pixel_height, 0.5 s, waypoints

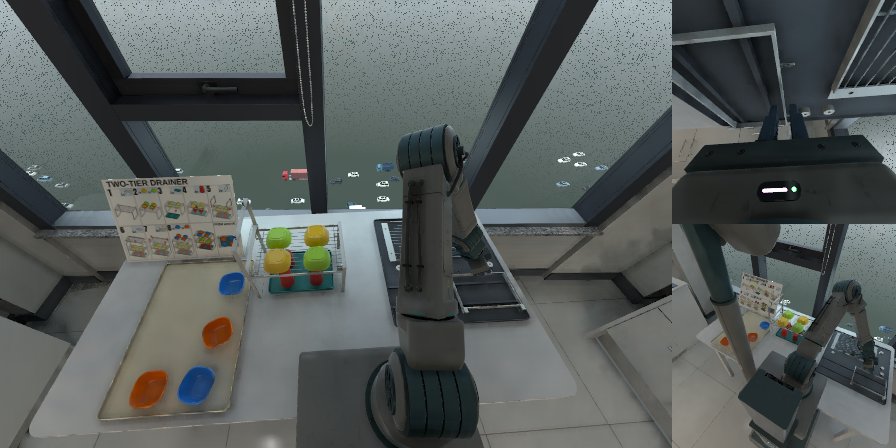R 483 740 448, 54 84 2, -5 1 100, 15. Base. Camera 790, 0 75 66, 100 0 0

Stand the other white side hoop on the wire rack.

R475273023501499500500 B500500500
